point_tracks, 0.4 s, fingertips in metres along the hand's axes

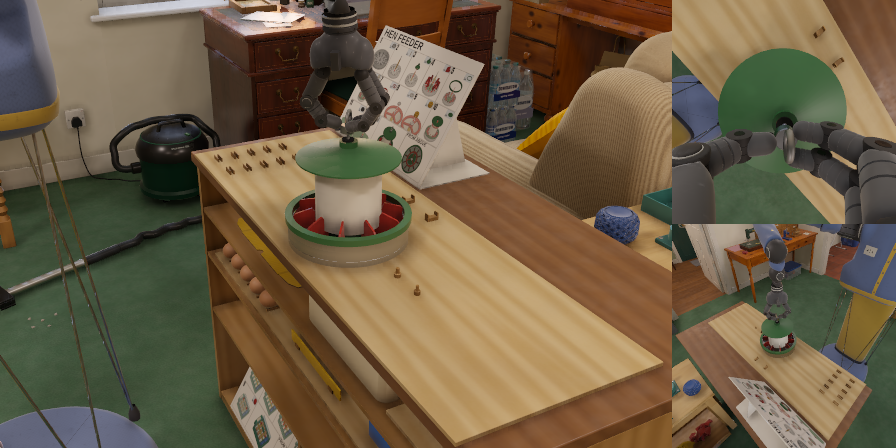R 18 -172 1369, 6 88 48, 97 7 -25, 12, tips 0 -19 158, 15 18 160, -15 13 159. Base. Camera 706, -1 -89 -46
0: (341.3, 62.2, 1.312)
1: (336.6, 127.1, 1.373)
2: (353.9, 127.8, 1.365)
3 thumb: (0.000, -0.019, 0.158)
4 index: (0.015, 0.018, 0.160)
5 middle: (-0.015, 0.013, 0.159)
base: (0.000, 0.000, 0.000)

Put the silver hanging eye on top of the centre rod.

0: (337.5, 64.1, 1.319)
1: (341.2, 128.4, 1.380)
2: (352.1, 128.1, 1.374)
3 thumb: (0.000, -0.014, 0.156)
4 index: (0.015, 0.009, 0.155)
5 middle: (-0.015, 0.012, 0.159)
